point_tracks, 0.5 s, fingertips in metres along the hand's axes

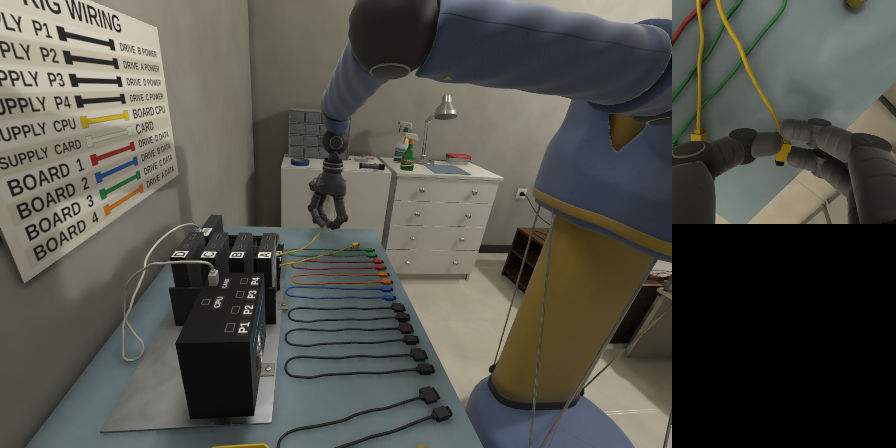R -30 8 950, -11 92 37, -69 -34 64, 0, tips 0 -13 157, 15 5 159, -15 13 160. Base. Camera 1231, 7 -91 -41
0: (329.3, 188.9, 0.905)
1: (327.5, 226.5, 0.943)
2: (323.3, 224.4, 0.956)
3 thumb: (0.000, -0.013, 0.157)
4 index: (0.015, 0.005, 0.159)
5 middle: (-0.015, 0.013, 0.160)
base: (0.000, 0.000, 0.000)

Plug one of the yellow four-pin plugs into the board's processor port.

0: (332.1, 171.4, 0.864)
1: (329.7, 211.5, 0.902)
2: (325.9, 209.3, 0.916)
3 thumb: (0.000, -0.003, 0.151)
4 index: (0.015, -0.005, 0.154)
5 middle: (-0.015, 0.003, 0.154)
